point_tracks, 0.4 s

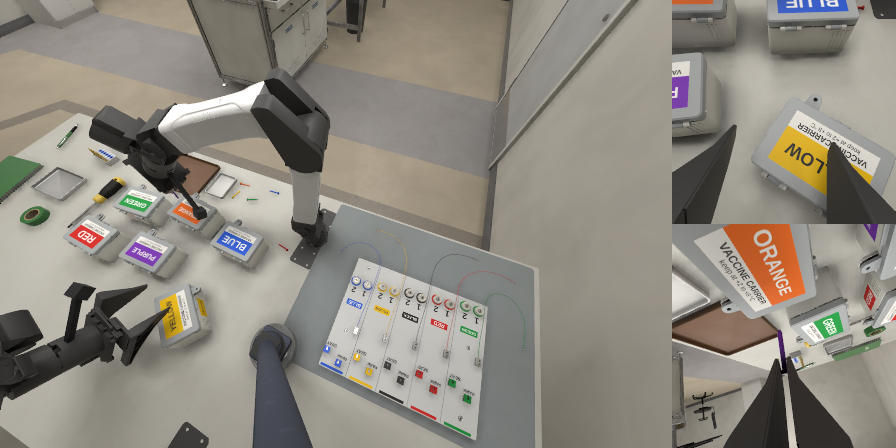R -426 -89 601, -62 9 78, -53 68 -51, 6. L -399 165 502, 36 -18 91, 79 59 -19, 75. Camera 627, 0 -48 -88
0: (175.5, 177.7, 0.508)
1: (176.1, 185.9, 0.608)
2: (167.0, 192.0, 0.594)
10: (74.8, 333.0, 0.392)
11: (165.7, 313.3, 0.492)
12: (138.0, 284.9, 0.511)

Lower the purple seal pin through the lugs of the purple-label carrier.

0: (158.1, 206.6, 0.505)
1: (149.1, 207.6, 0.589)
2: (143.0, 213.6, 0.579)
